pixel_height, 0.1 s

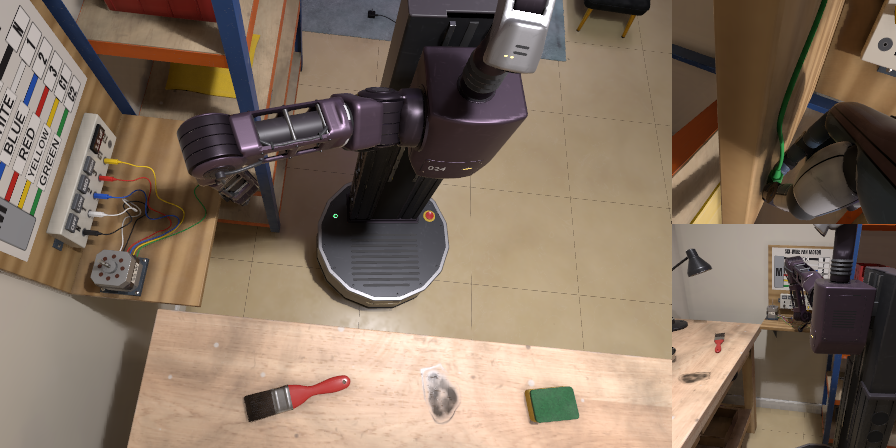R -239 989 543, 7 49 87, -100 1 7, 1, tips 13 31 104, 13 52 106, 5 37 57, -8 34 52, -18 34 46. Base. Camera 998, 5 94 33, 100 -6 0

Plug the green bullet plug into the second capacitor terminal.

R215143007499500499499t501509497i502487496m500500500r500501499l500500500 B500500500
